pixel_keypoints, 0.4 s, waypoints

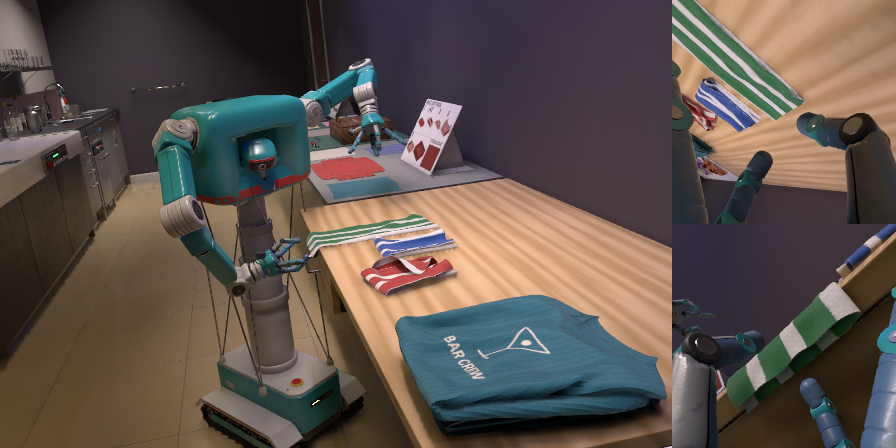R -104 76 1789, 90 -44 3, 41 85 33, 41, tips 0 -27 123, 94 0 111, 0 27 124, -96 0 108. L 139 -245 2007, 18 94 -30, -9 32 95, 30, tips 0 22 123, 92 0 112, 0 -22 123, -96 0 109. Base. Camera 1357, -11 -95 -29

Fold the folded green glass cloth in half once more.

R434564502465521501476550502t500500500i503500497m500500500r500500500 L533341500539393498542385502t500500500i504500496m500500500r501500501 B500500500
